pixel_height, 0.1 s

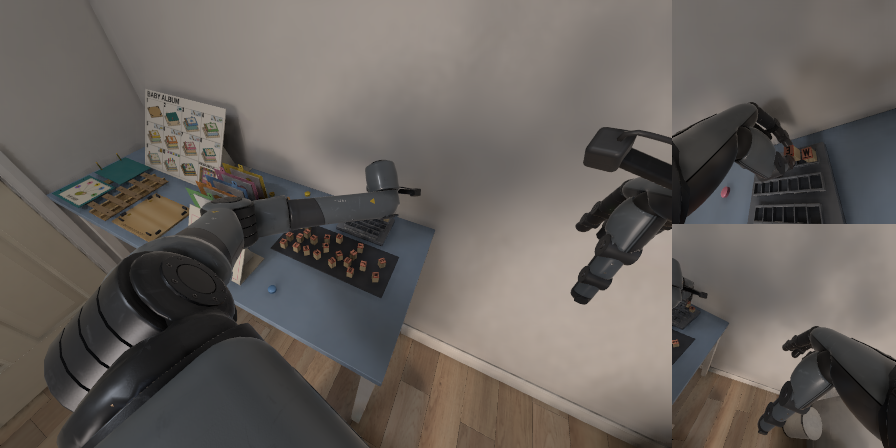R 294 238 181, 0 100 0, 65 0 76, 96, tips 17 -13 122, 29 106 123, 6 107 125, -18 107 121. L 143 555 613, 2 100 2, -14 2 -99, 2, tips 17 -34 123, 25 -60 124, 6 -45 63, -14 -43 56. Camera 620, 0 72 70, 100 0 0

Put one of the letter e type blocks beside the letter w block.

R591255382 L380210055500500500498t504488496i499513495m500500501r500500500
